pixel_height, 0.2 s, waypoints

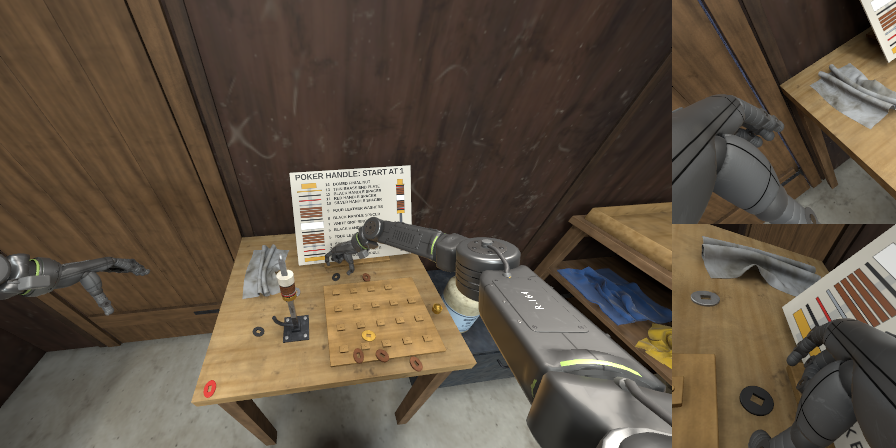R 8 584 492, -14 97 -22, -87 -1 49, 42, tips 12 2 99, 13 77 99, 6 37 62, -8 34 55, -18 33 50. L -457 419 295, 34 94 -2, -5 0 -100, 81, tips 13 10 103, 18 -89 104, 3 -90 105, -11 -90 102, -24 -88 86. Base. Camera 621, 0 62 78, 100 0 0

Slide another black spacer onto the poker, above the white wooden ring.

R337268036501500501499t500500500i500500500m500500500r500500500l500500500 L127288202 B500500500
